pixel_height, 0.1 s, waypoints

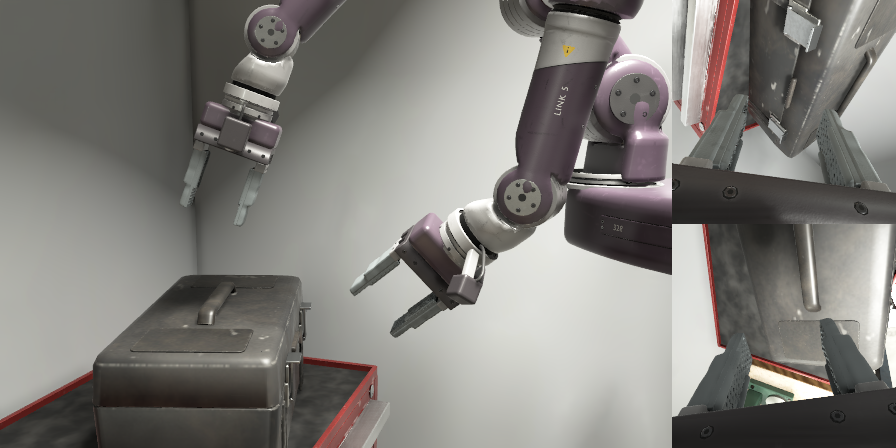R -154 107 815, -34 94 -1, 94 34 -1, 60. L 56 219 759, -67 64 38, -69 -73 3, 60. Camera 433, 0 16 99, 100 0 0

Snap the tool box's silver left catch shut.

done
